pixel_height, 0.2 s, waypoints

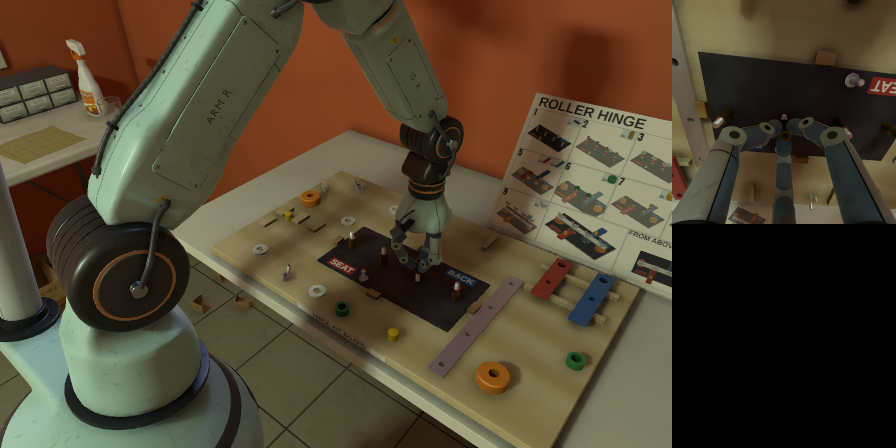R 131 580 703, -1 100 -1, -41 0 91, 8, tips 0 -11 146, 11 6 146, -11 6 146. Base. Camera 650, -2 57 82, 100 4 0

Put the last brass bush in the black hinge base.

R418263065500500500492t500510495i487493492m513494493 B500500500
